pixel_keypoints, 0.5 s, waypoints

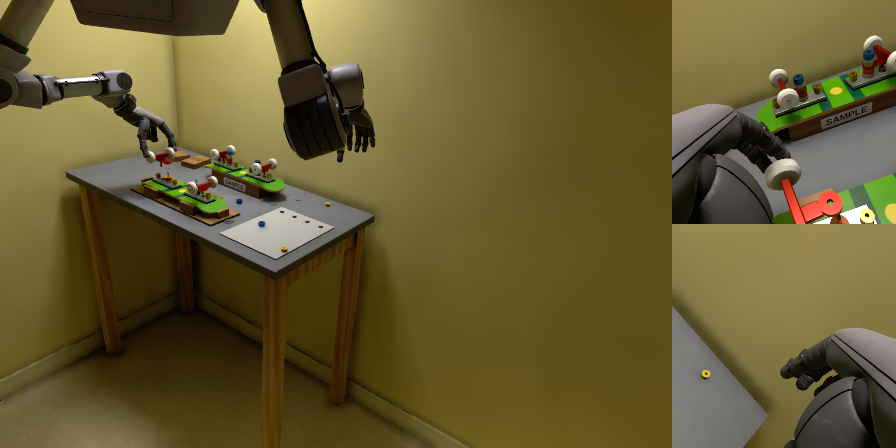R 30 -190 1212, -9 90 43, 33 -38 87, 96, tips 15 -12 123, 26 105 124, 5 106 125, -16 106 122, -40 102 103. L -533 -221 1375, 18 95 23, -50 30 -81, 80, tips 15 0 124, 25 -95 125, 5 -95 125, -12 -43 55, -28 -41 51. Base. Camera 1348, 8 -90 -43

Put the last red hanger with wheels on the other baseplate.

R515324500503400500516384500t500500500 L313334502311397506335390495t502469498i499517501m500515499r500501501l500500500 B500500500
